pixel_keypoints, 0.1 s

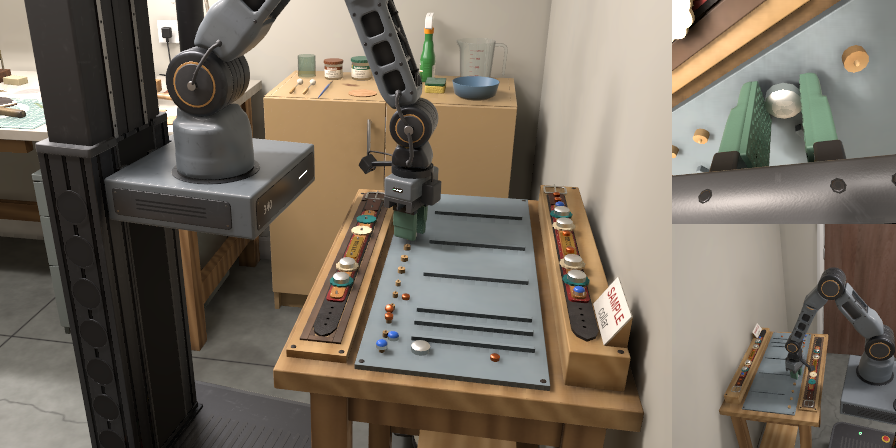R 128 7 1231, 1 91 41, 56 -34 75, 24. Base. Camera 528, -1 -91 -41

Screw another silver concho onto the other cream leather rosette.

R575407500568509503577499497 B500500500
